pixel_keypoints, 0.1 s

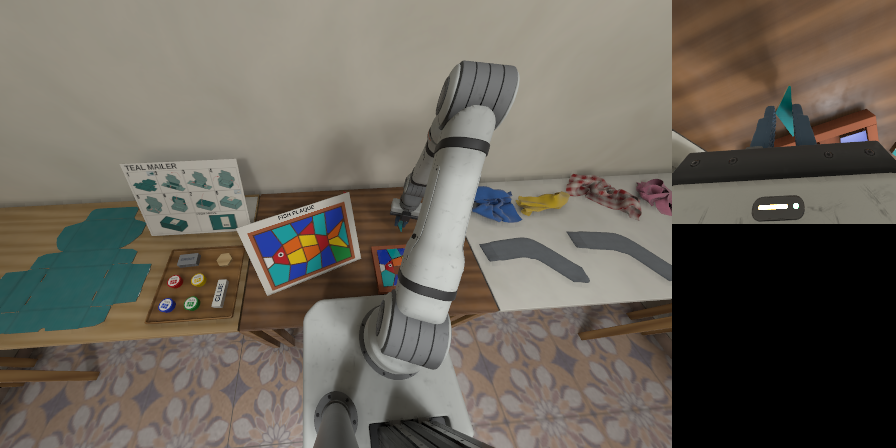R 261 -2 911, 0 55 83, 97 20 -13, 20. Base. Camera 820, 0 -56 -83

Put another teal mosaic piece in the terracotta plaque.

R585487464571513466579514470 B500500500
